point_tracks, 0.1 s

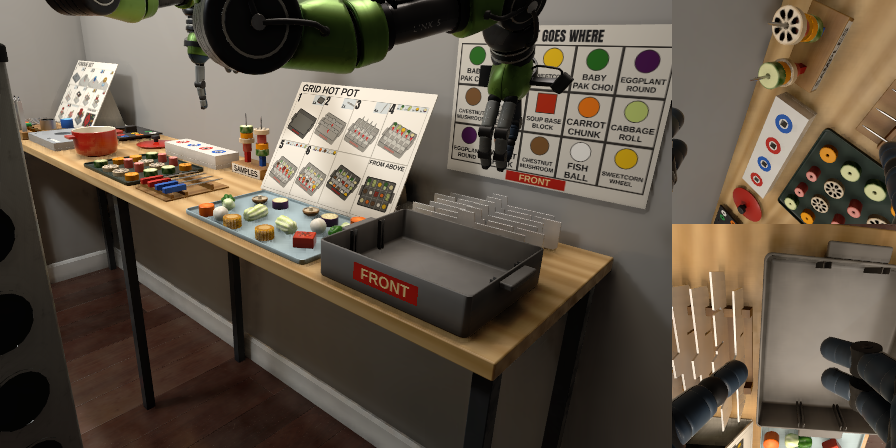R 255 -106 775, -2 94 35, -55 28 -79, 49, tips 0 -34 146, 12 33 147, -12 33 147. L -308 -363 1303, 15 61 78, -37 77 -53, 126, tips 0 75 145, 12 -74 147, -12 -74 147. Base. Camera 369, 1 -94 -35
0: (510.5, 74.0, 0.733)
1: (506.1, 150.9, 0.802)
2: (493.1, 158.6, 0.747)
3: (0.000, -0.034, 0.146)
4: (0.012, 0.033, 0.147)
5: (-0.012, 0.033, 0.147)
10: (200.2, 43.0, 1.210)
11: (202.7, 101.9, 1.264)
12: (230.2, 67.2, 1.342)
13: (0.000, 0.075, 0.145)
14: (0.012, -0.074, 0.147)
15: (-0.012, -0.074, 0.147)
base: (0.000, 0.000, 0.000)

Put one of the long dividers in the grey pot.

0: (509.1, 74.2, 0.739)
1: (505.0, 150.7, 0.807)
2: (492.1, 158.2, 0.752)
3: (0.000, -0.034, 0.145)
4: (0.012, 0.032, 0.147)
5: (-0.012, 0.032, 0.147)
10: (200.9, 44.4, 1.216)
11: (203.3, 102.9, 1.270)
12: (230.6, 68.4, 1.348)
